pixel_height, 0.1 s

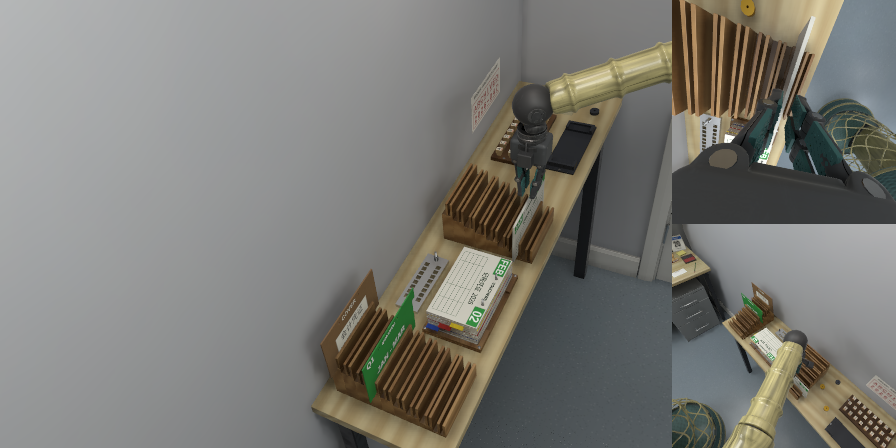R 267 1137 1207, 0 100 0, 87 0 -50, 15. Base. Camera 1317, -12 70 71, 99 17 0

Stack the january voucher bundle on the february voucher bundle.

R529186174500501500500 B500500500
